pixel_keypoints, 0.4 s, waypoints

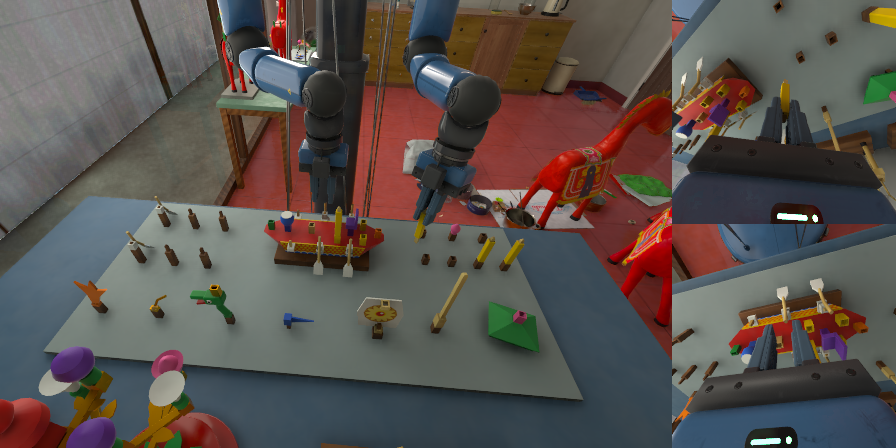R -29 -65 677, -4 72 69, 99 11 -5, 25. L 179 -17 605, -18 80 57, 69 52 -51, 12. Base. Camera 560, 4 -72 -69

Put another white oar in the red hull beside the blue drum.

R453363465448431483466444457 L579393459557479477552466481 B500500500
